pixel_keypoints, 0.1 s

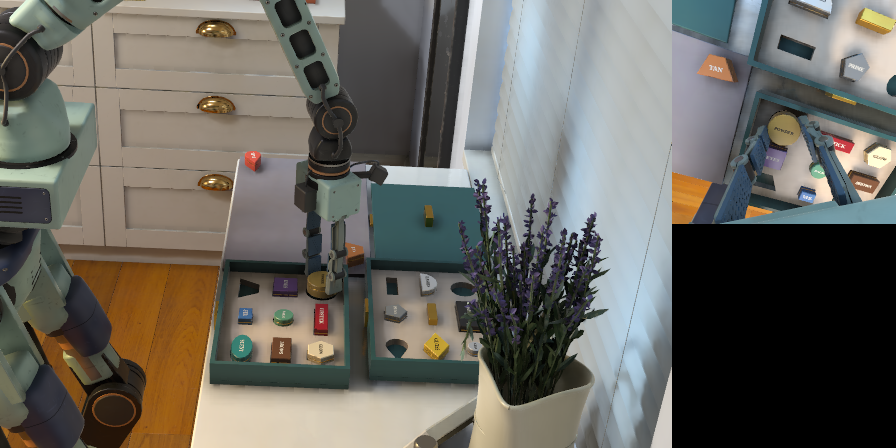R -20 76 1757, -5 86 51, 55 45 -70, 47. Base. Camera 1015, 5 -86 -51

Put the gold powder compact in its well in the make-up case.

R489476501475560500497588502
